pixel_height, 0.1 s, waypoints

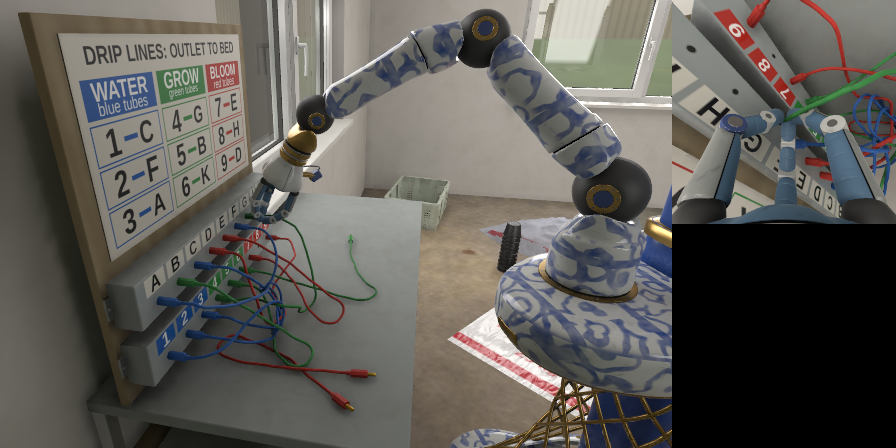R -159 358 862, -48 87 10, 15 20 -97, 3, tips 0 -9 144, 9 7 146, -3 8 143. Base. Camera 529, 0 40 92, 100 0 0

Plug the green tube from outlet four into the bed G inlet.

R261215171500499501497t500503498i493494495m503495497 B500500500
